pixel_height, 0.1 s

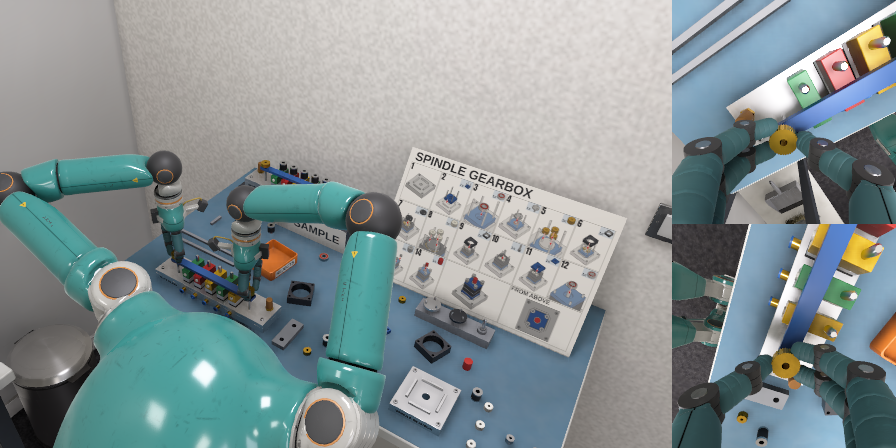R -132 924 927, 0 100 0, 12 0 99, 14, tips 0 -17 146, 12 14 146, -12 15 146. L -312 924 1038, 1 100 0, 42 0 -91, 14, tips 0 18 145, 12 -13 146, -12 -13 146. Base. Camera 1014, 4 62 79, 100 -7 0

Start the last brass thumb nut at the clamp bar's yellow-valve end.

R247288091500558500486t500511496i500492497m500490496 L176251090500557500486t500491496i500509497m500509497 B500500500
